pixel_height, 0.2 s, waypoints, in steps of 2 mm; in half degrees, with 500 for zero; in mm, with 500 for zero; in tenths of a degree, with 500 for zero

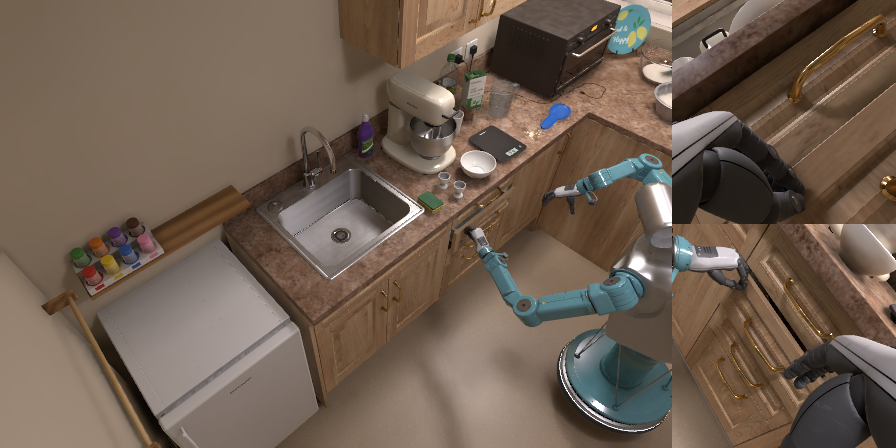R 857 1559 1408, 1 100 -1, -87 2 49, 96, tips 15 -12 123, 21 105 124, 4 106 125. L 495 1695 1407, -34 55 77, 23 84 -50, 0, tips 15 -41 124, 21 -51 125, 4 -47 124. Base. Camera 2399, -5 75 66, 100 6 0

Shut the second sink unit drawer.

R557207420t500500500i500500500m500500500 L466230352500500500501t500497499i500502499m500498501 B500500500
